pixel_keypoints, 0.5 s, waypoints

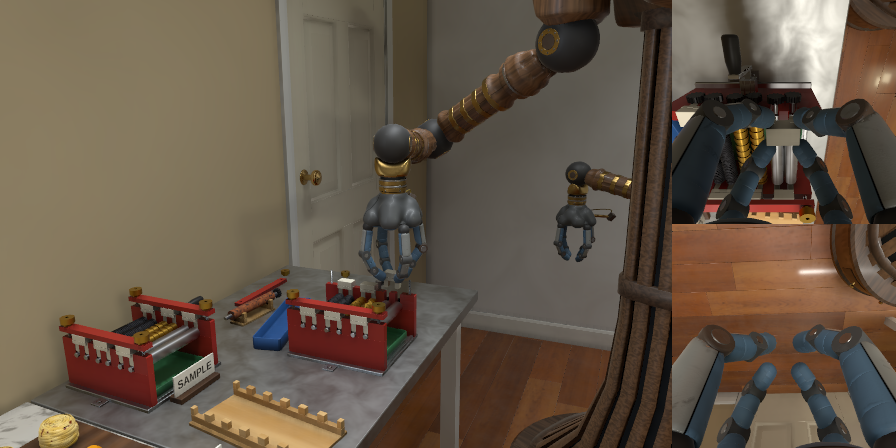R 820 106 1959, 4 97 24, -96 10 -25, 31, tips 0 -25 178, 26 0 179, 0 26 178, -26 0 179. L 126 106 1252, 3 97 23, 95 -9 28, 34, tips 0 27 178, 28 0 178, 0 -27 178, -27 0 178. Base. Camera 1309, -3 -97 -23

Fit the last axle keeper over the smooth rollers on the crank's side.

R737494500t500500500i500500500m500500500r500500500 L553505504564581502547585506t500499499i497498499m502503499r503502499 B500500500
